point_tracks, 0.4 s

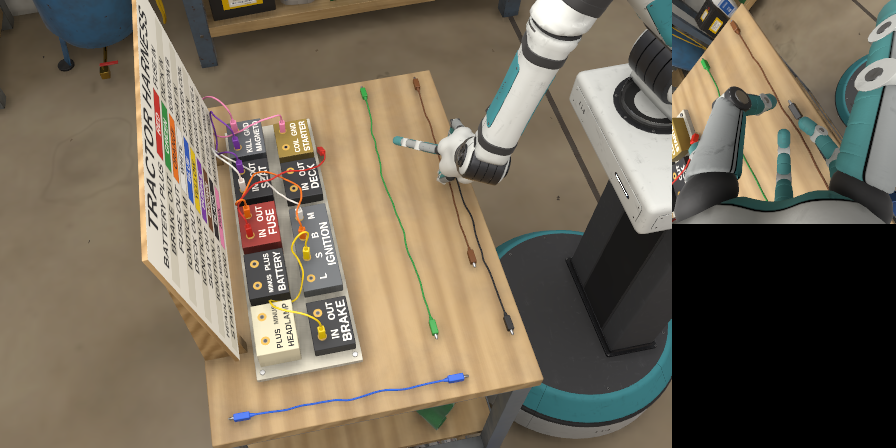R 237 -145 1406, -4 -16 99, 11 98 16, 40, tips 0 -28 147, 113 -37 129, 16 22 147, -17 23 147, -112 -36 130. Base. Camera 1171, -5 -55 -84
0: (465.6, 155.1, 1.287)
1: (451.3, 136.5, 1.401)
2: (453.7, 166.0, 1.411)
3: (0.000, -0.028, 0.147)
4: (0.113, -0.037, 0.129)
5: (0.016, 0.022, 0.147)
6: (-0.017, 0.023, 0.147)
7: (-0.112, -0.036, 0.130)
base: (0.000, 0.000, 0.000)

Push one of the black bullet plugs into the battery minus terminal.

0: (470.7, 159.3, 1.303)
1: (452.4, 139.0, 1.414)
2: (456.0, 167.8, 1.426)
4: (0.113, -0.037, 0.130)
5: (0.017, 0.022, 0.147)
6: (-0.016, 0.023, 0.147)
7: (-0.114, -0.037, 0.128)
